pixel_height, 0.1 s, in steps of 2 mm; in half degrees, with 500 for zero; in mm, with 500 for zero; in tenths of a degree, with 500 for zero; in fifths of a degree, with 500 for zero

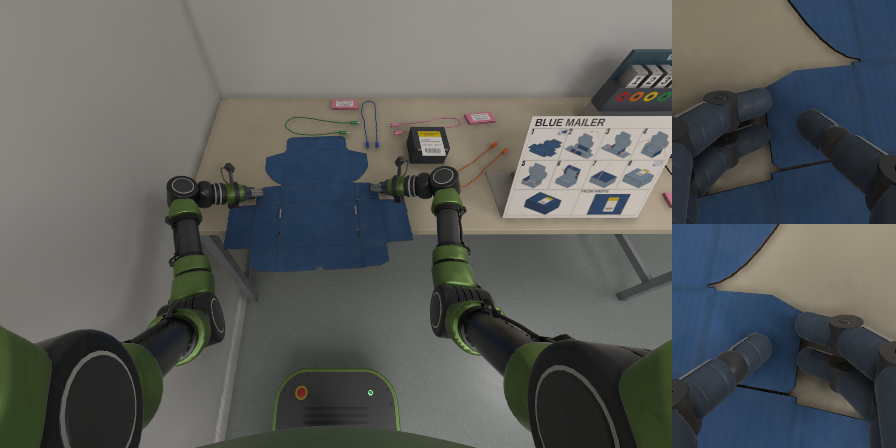R 138 751 605, -37 74 56, 93 27 26, 14, tips 0 -16 145, 12 15 146, -12 15 146. L -257 751 584, 30 74 60, 95 -26 -16, 15, tips 0 16 146, 12 -16 147, -12 -15 146. Base. Head 0 58. Camera 1577, 0 85 53, 100 0 0

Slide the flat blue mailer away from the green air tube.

R378187412500501500501t500500500i500500500m500501500 L262190412500502500501t500500500i500500500m500498501 B500500500
